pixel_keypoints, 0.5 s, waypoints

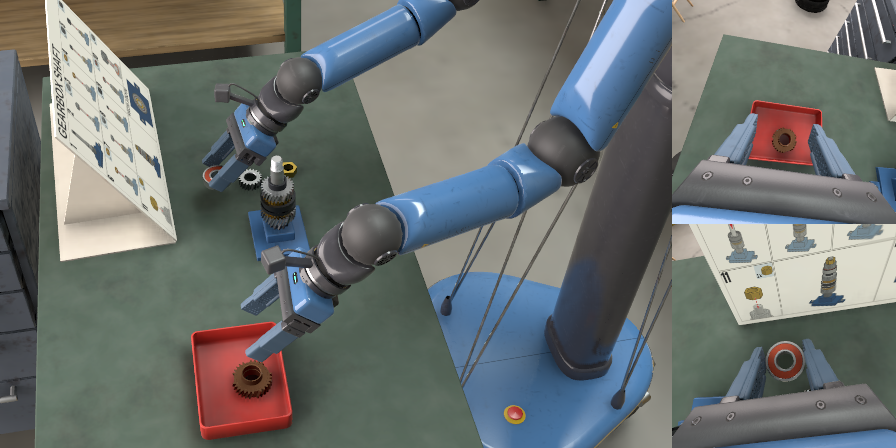R -207 -90 1586, -66 64 39, -29 -70 66, 49. L -107 141 1243, -68 57 46, -15 -72 68, 68. Base. Camera 1155, 3 -69 -72

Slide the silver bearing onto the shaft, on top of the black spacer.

R458281413414378416405343414 L480581500417614501424695499 B500500500
